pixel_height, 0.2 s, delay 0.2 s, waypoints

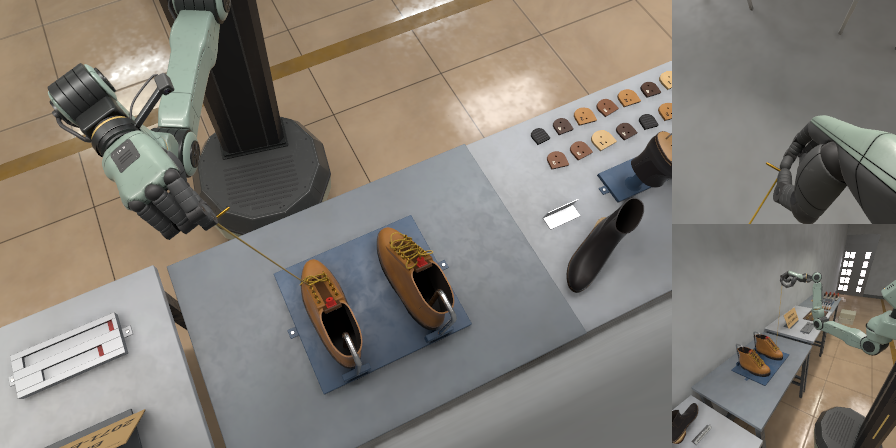R -182 629 266, 59 67 -46, 29 -71 -65, 0, tips 22 48 129, 25 64 131, 8 53 79, -13 50 70. Camera 1236, -2 92 39, 100 2 0

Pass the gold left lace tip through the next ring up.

R214227598500501500501t501503499i501497498m500500500r500500499
